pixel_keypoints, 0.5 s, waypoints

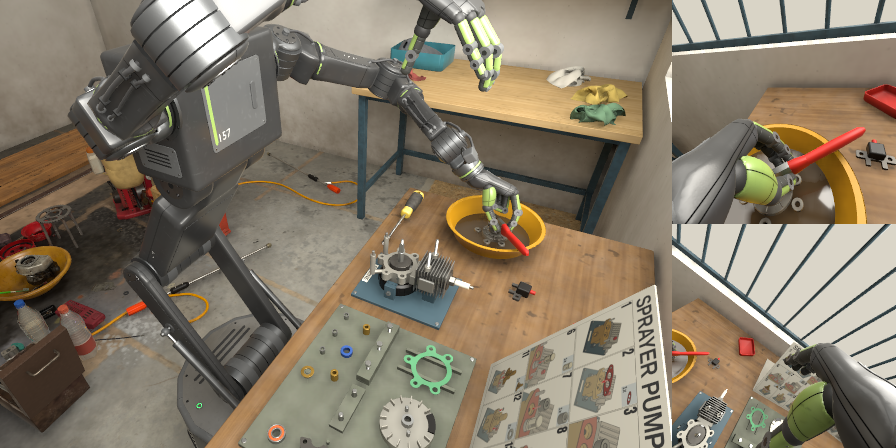R 154 -213 600, 2 80 60, 87 28 -40, 96, tips 15 -12 123, 21 106 124, 4 106 125, -13 107 122, -28 104 102. L 379 6 984, 9 99 13, -100 9 4, 7, tips 15 -39 124, 23 -61 125, 6 -61 124, -11 -43 56, -22 -42 51. Base. Camera 1476, -2 -80 -60

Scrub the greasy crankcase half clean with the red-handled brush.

R621134501 L661425500658503499667503500t506475489i498514495m499509496r500500500l501500500 B500500500
